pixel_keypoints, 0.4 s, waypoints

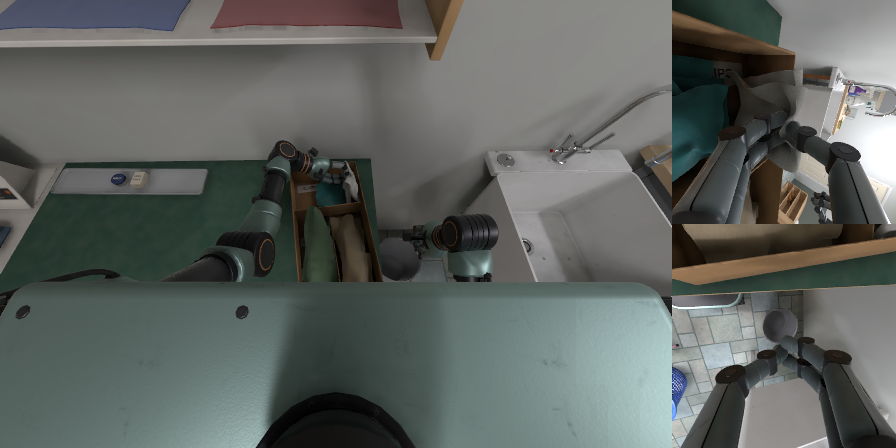R 233 55 646, -5 17 98, 0 -99 17, 0, tips 0 -4 145, 12 5 146, -12 4 146. L 34 -168 787, 81 12 57, 56 -44 -70, 0, tips 0 10 144, 12 -4 146, -12 -3 147. Base. Head 0 66. Camera 770, 0 -41 -91

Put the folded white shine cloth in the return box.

R600521500579534499579520501t500502500i500499500m500499499 L472423519497439547493443542t500477487i500519489m500520488 B500500500
